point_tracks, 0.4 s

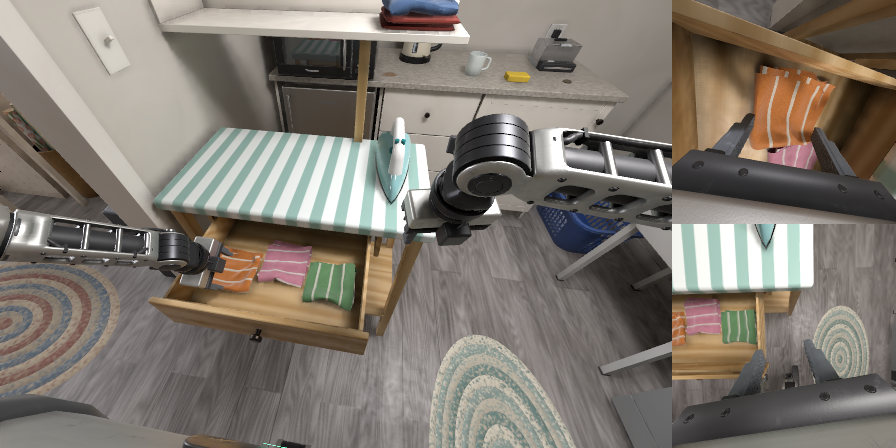R 156 20 432, 4 40 91, 100 -6 -2, 54. L -303 123 672, 6 34 94, 15 -93 33, 79. Base. Head 9 49. Camera 1355, 0 -66 -75
0: (452.9, 201.0, 0.322)
1: (404.1, 236.0, 0.432)
2: (447.5, 233.5, 0.431)
10: (196.0, 259.7, 0.560)
11: (227.2, 251.0, 0.689)
12: (216.2, 287.7, 0.656)
base: (0.000, 0.000, 0.000)
head: (0.151, 0.850)

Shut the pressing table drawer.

10: (190.3, 255.9, 0.535)
11: (223.7, 246.0, 0.662)
12: (213.9, 281.6, 0.637)
